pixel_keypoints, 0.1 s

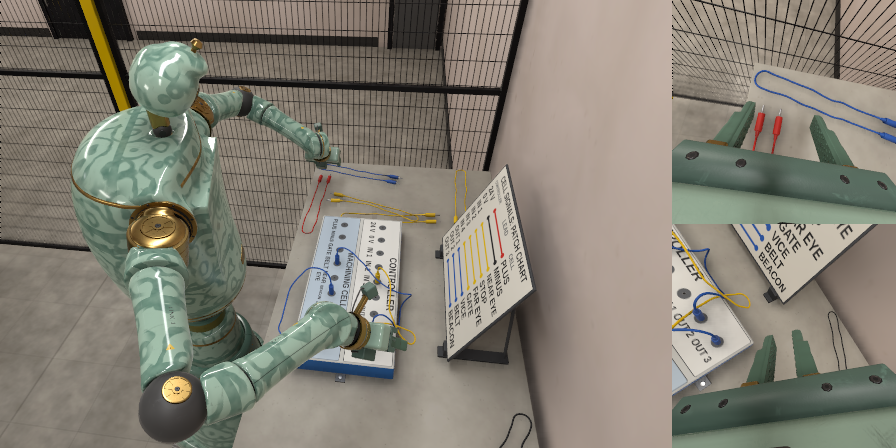R 124 249 972, 67 34 66, 71 -7 -70, 22. L -30 -219 1652, 15 11 98, 98 10 -16, 70. Base. Camera 1024, -2 -74 -67

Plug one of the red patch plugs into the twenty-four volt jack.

R521661500 L485393500498408502483405498
